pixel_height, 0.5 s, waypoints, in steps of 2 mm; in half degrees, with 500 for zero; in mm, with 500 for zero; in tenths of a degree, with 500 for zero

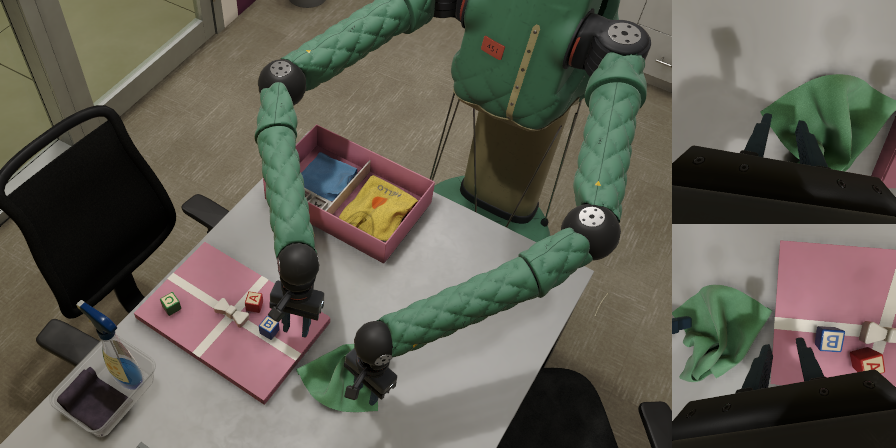R -78 1467 841, -5 99 -16, -96 0 28, 34. L 80 1525 712, -5 100 -5, -71 0 70, 35. Base. Camera 2324, 1 79 61, 100 -1 0

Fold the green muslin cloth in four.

L365397388 B500500500
